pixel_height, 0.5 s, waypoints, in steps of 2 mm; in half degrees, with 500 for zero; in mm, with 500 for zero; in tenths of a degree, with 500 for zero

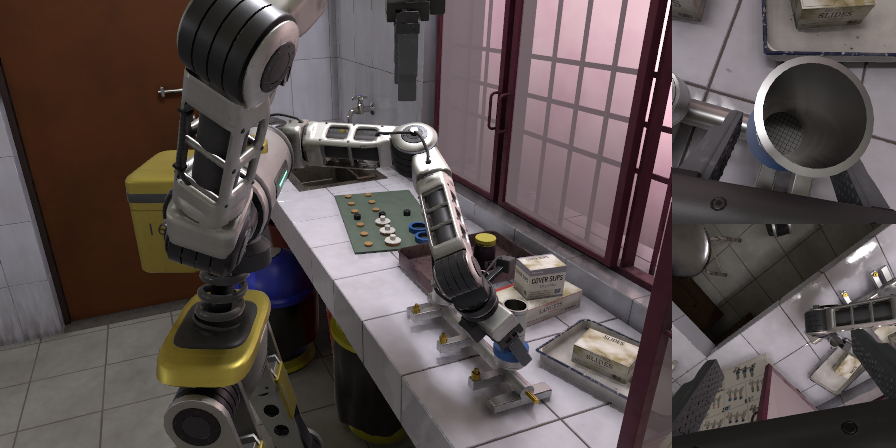R 81 110 689, 0 100 0, 6 0 100, 110. L 283 588 793, 52 83 22, 39 0 -92, 69. Base. Camera 1506, -1 40 92, 100 4 0

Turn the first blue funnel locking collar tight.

R404081698 L508345459501470500482 B500500500
